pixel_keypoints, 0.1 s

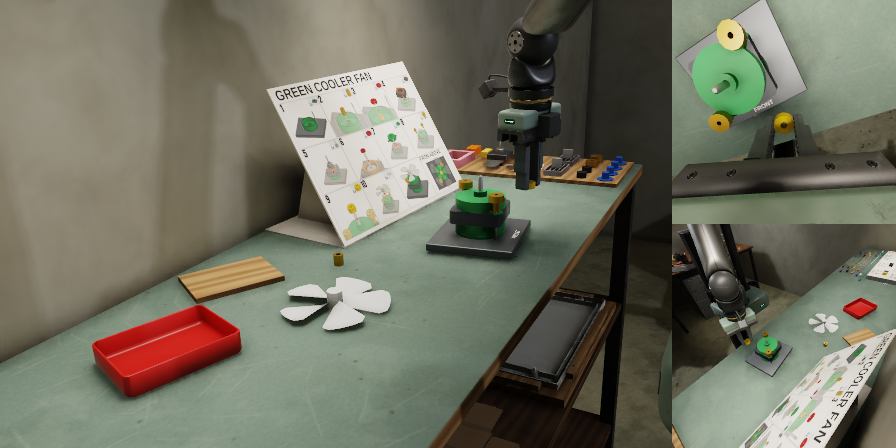R 317 -72 1079, 6 94 33, 75 -26 61, 23. Base. Camera 404, -7 -94 -33

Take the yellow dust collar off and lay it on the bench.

R711359511703467518712463504 B500500500
